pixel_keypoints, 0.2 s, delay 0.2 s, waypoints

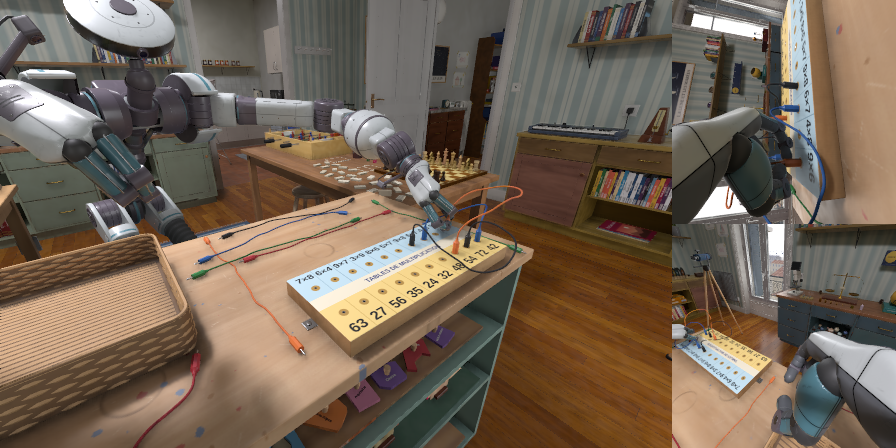R -259 -35 400, 30 63 72, 81 22 -54, 11, tips 24 36 133, 26 81 135, 8 54 93. L 299 -9 763, 75 66 8, 18 -31 93, 0, tips 22 -49 130, 38 -70 136, 8 -55 79. Camera 372, -2 -91 -41

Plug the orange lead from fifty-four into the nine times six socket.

R246343556319454540328460547t499500500i500500500m500500500 L582448505616493508617497508t503495498i491509494m500500502
